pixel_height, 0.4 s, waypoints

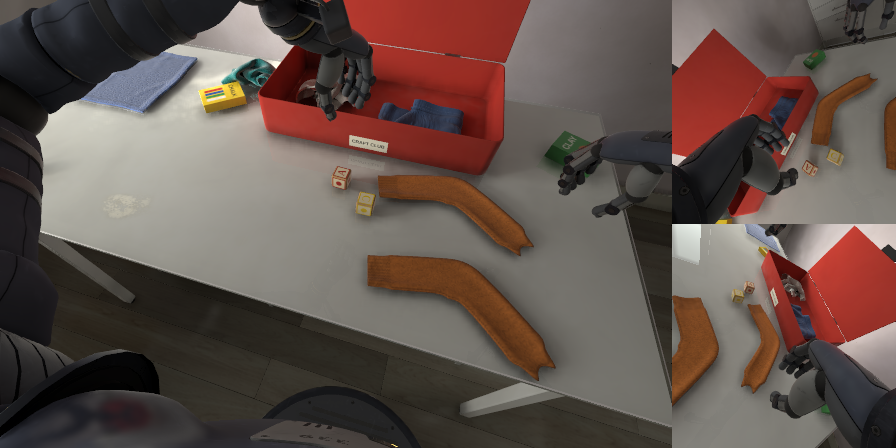R 370 367 302, 0 100 0, -53 0 85, 36, tips 15 24 124, 21 74 125, 4 76 125, -12 75 122, -28 77 109. L 12 297 427, 0 100 0, -77 0 -64, 36, tips 15 -23 124, 21 -74 125, 4 -74 125, -13 -75 122, -28 -77 109. Base. Head 15 55. Camera 529, 0 82 57, 100 0 0

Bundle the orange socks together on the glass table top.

R559208124500499500504t500495500i500500500m500499501r500500500l500500500 L380133159500551500503t500503500i500500500m500500500r500500500l500500500 B500500500
